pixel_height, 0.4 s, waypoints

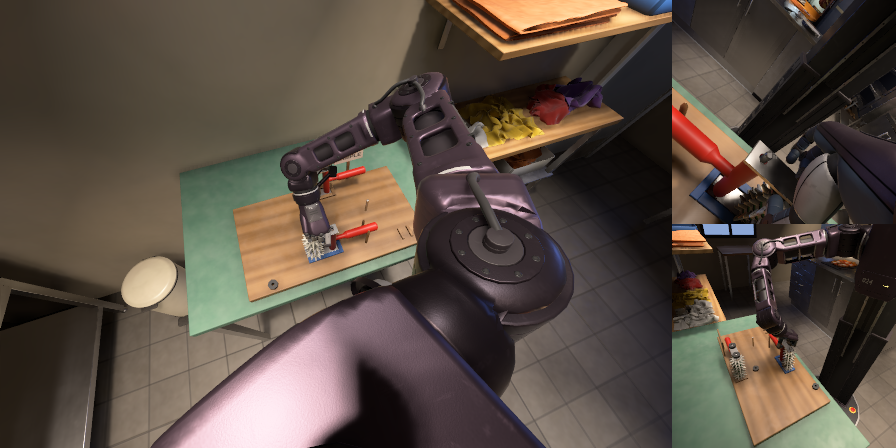R -38 575 278, -1 100 1, 35 1 -94, 24, tips 13 14 91, 13 64 92, 5 37 57, -9 35 49, -19 34 45. Base. Head -39 62. Camera 711, 0 88 47, 100 0 0

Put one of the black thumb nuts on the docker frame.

R321233141500500500499t501501500i500499500m500500505r500500504l500500503 B500500500
